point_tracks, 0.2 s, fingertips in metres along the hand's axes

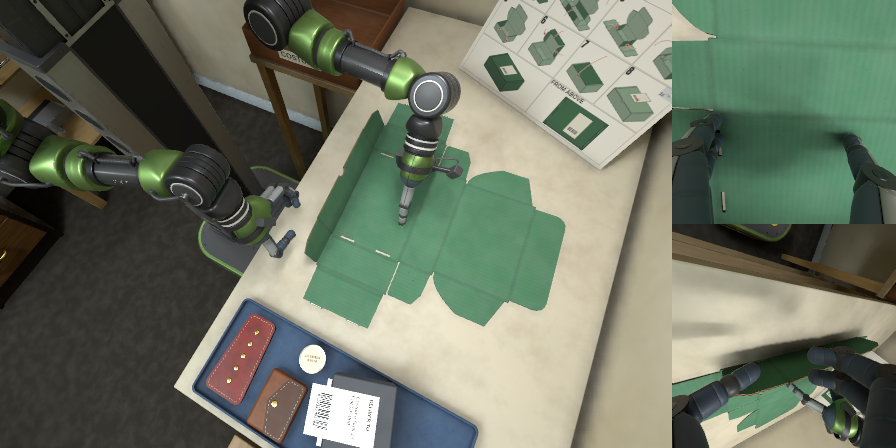R -87 -11 702, 56 -4 83, 4 -100 -7, 45, tips 0 -32 130, 12 31 131, -12 31 131. L 180 -73 756, 19 40 90, -46 84 -28, 126, tips 0 75 145, 12 -75 147, -12 -74 147. Base. Camera 706, -9 -37 -93
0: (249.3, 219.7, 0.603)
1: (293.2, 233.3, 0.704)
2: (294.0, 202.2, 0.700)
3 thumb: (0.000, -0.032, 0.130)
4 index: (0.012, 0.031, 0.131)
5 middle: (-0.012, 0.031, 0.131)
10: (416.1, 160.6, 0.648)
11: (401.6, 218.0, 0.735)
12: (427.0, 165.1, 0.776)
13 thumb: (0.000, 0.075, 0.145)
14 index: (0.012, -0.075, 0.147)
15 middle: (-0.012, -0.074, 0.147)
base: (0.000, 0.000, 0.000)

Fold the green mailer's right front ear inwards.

0: (251.7, 227.3, 0.617)
1: (294.5, 237.8, 0.720)
2: (298.4, 207.9, 0.707)
3 thumb: (0.000, -0.031, 0.129)
4 index: (0.012, 0.030, 0.131)
10: (413.5, 163.2, 0.661)
11: (399.4, 217.6, 0.749)
12: (423.4, 169.4, 0.789)
13 thumb: (0.000, 0.068, 0.148)
14 index: (0.012, -0.074, 0.147)
15 middle: (-0.012, -0.048, 0.153)
